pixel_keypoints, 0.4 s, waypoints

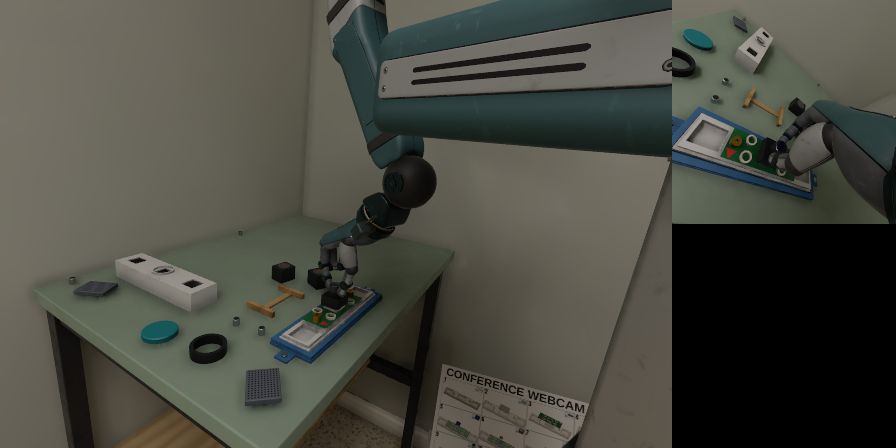R 0 112 610, -8 96 27, -68 -25 69, 7, tips 15 32 124, 15 64 125, 7 45 63. Base. Camera 1133, 8 -96 -26

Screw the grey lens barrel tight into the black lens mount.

R505499502503598506496591498t501509498i502491497m500500500 B500500500
